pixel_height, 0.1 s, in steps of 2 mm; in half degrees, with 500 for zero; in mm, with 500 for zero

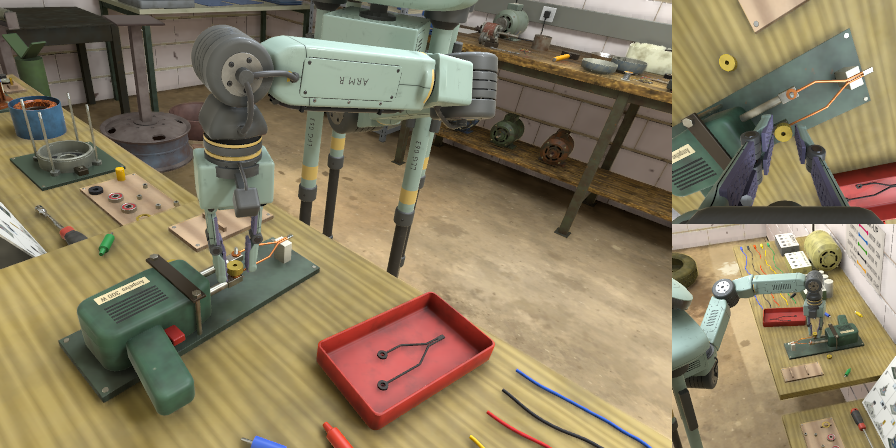R -93 365 471, 0 100 0, 93 0 36, 27. Camera 1336, 6 53 84, 99 -11 0

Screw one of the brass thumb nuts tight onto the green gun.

R234259485500440501500
